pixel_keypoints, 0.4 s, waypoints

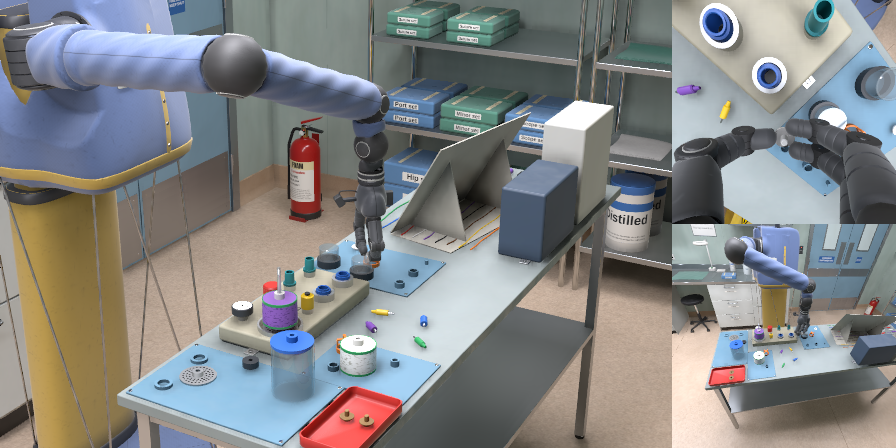R 79 71 2446, 1 92 38, -18 -38 91, 12, tips 0 -20 159, 15 11 160, -15 17 160. Base. Camera 1052, 0 -92 -38

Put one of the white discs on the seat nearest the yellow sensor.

R502481467505558471499553465t500502499i500498499m500496498
